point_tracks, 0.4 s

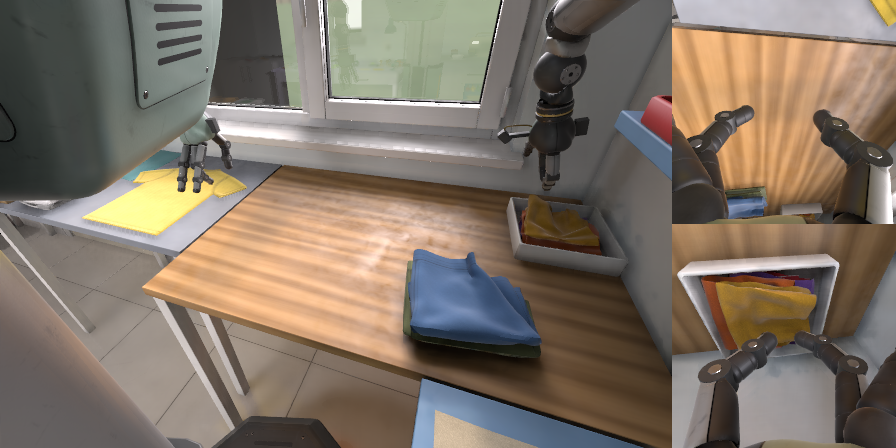R 468 -100 682, 30 75 59, 28 -66 70, 16, tips 0 -16 145, 23 104 128, 0 18 146, -23 103 129. L -298 -135 775, 17 78 60, 34 -62 71, 58, tips 0 39 145, 23 -103 129, 0 -37 147, -23 -103 129. Base. Camera 482, -5 -81 -58
0: (550.9, 128.1, 0.611)
1: (546.6, 182.9, 0.669)
2: (543.3, 173.9, 0.694)
3: (0.000, -0.016, 0.145)
4: (0.023, 0.104, 0.128)
5: (0.000, 0.018, 0.146)
6: (-0.023, 0.103, 0.129)
10: (196.5, 123.4, 0.703)
11: (226.4, 162.4, 0.803)
12: (207.6, 177.6, 0.748)
13: (0.000, 0.039, 0.145)
14: (0.023, -0.103, 0.129)
15: (0.000, -0.037, 0.147)
16: (-0.023, -0.103, 0.129)
base: (0.000, 0.000, 0.000)

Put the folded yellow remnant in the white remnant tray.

0: (550.7, 127.7, 0.611)
1: (546.5, 183.0, 0.668)
2: (542.8, 173.3, 0.695)
3: (0.000, -0.020, 0.145)
4: (0.023, 0.103, 0.129)
5: (0.000, 0.017, 0.146)
6: (-0.023, 0.103, 0.128)
10: (196.4, 123.2, 0.703)
11: (226.7, 161.9, 0.804)
12: (207.3, 177.7, 0.746)
13: (0.000, 0.041, 0.145)
14: (0.023, -0.102, 0.129)
15: (0.000, -0.039, 0.147)
16: (-0.023, -0.102, 0.129)
